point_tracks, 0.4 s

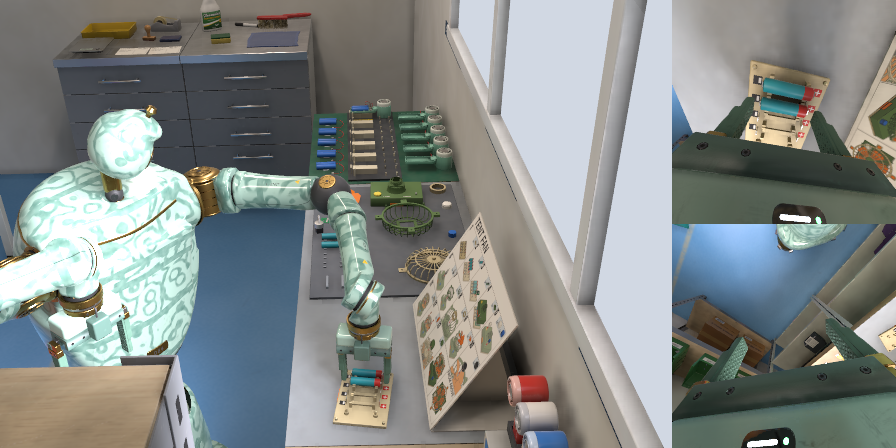R -410 239 1277, 3 86 50, 63 -41 66, 110. L 63 321 1574, 5 86 51, 99 4 -16, 80. Base. Camera 1113, -3 -86 -50
0: (82.9, 305.4, 1.216)
1: (64.2, 382.3, 1.234)
2: (127.8, 342.1, 1.320)
10: (363.0, 329.5, 1.513)
11: (387.9, 375.9, 1.565)
12: (341.3, 372.2, 1.582)
base: (0.000, 0.000, 0.000)

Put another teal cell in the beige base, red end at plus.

0: (82.9, 305.5, 1.216)
1: (64.2, 382.4, 1.234)
2: (127.8, 342.2, 1.320)
10: (362.8, 324.6, 1.509)
11: (387.7, 371.3, 1.562)
12: (341.0, 367.6, 1.578)
